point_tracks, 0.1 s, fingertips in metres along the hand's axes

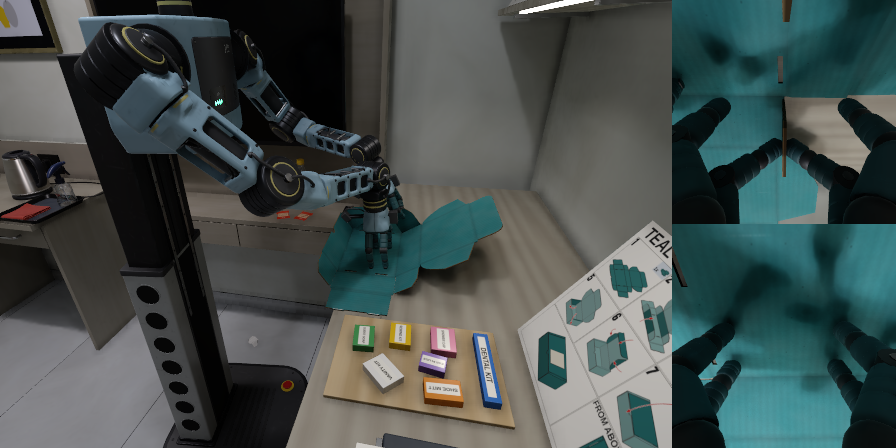R 119 79 968, 14 89 44, 23 -46 86, 79, tips 19 -47 131, 19 48 131, -19 48 131, -19 -48 131. L 181 -21 1075, 45 83 32, 22 -45 86, 86, tips 19 51 131, 19 -51 131, -19 -7 126, -19 7 126. Base. Camera 1389, -2 -89 -46
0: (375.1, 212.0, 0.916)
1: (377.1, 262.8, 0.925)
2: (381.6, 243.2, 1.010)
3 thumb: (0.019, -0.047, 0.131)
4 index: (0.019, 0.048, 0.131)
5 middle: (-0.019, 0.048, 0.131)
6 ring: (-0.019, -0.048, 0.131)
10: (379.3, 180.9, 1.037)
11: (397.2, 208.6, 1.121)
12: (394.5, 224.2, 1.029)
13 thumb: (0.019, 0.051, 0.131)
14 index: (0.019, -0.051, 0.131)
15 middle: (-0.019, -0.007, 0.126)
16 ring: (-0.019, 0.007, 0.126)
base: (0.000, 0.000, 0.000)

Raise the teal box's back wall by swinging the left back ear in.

0: (374.7, 215.7, 0.920)
1: (377.1, 266.1, 0.928)
2: (381.7, 247.4, 1.011)
3 thumb: (0.019, -0.048, 0.131)
4 index: (0.019, 0.043, 0.133)
10: (371.3, 183.9, 1.047)
11: (391.3, 210.6, 1.129)
12: (387.7, 226.3, 1.038)
13 thumb: (0.019, 0.052, 0.131)
15 middle: (-0.019, 0.004, 0.120)
16 ring: (-0.019, -0.004, 0.120)
